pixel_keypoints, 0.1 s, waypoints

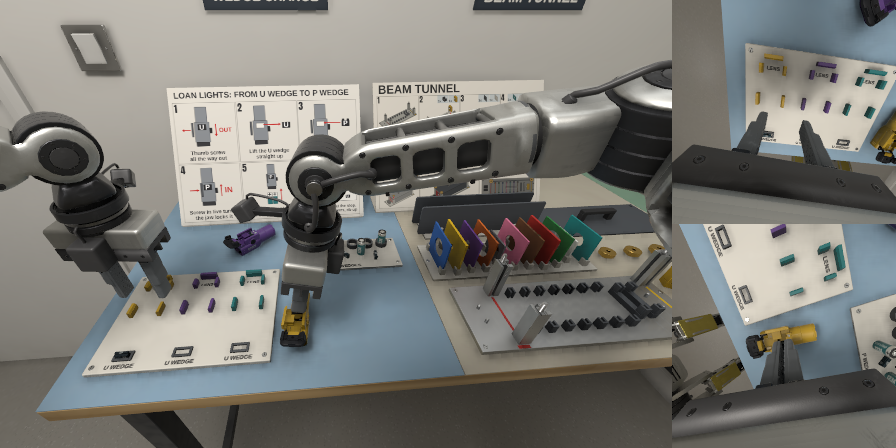R -53 112 417, -17 81 57, 1 -57 82, 4. L -277 91 411, 0 80 60, 100 1 -1, 46. Base. Camera 396, 0 -80 -59

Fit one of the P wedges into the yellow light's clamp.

R477528521459628519460611510 L266493498 B500500500
